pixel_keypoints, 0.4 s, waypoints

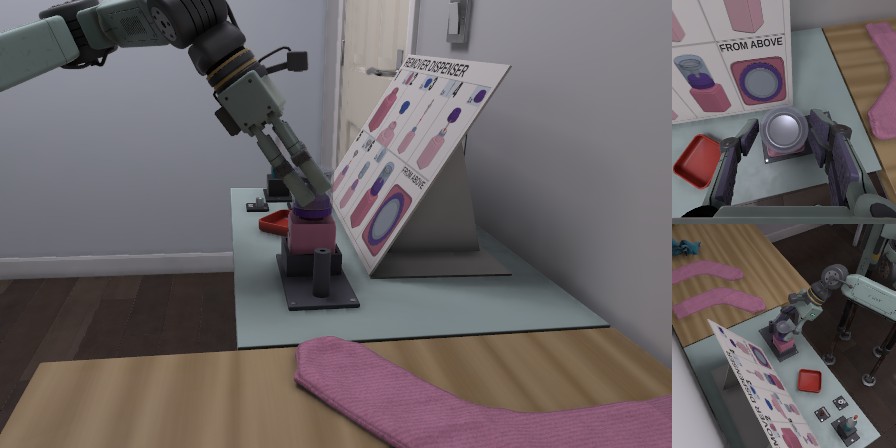R -31 -58 703, 57 78 25, -1 31 -95, 64. Camera 293, 4 -95 -31

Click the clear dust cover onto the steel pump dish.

R437274485476400492473421491
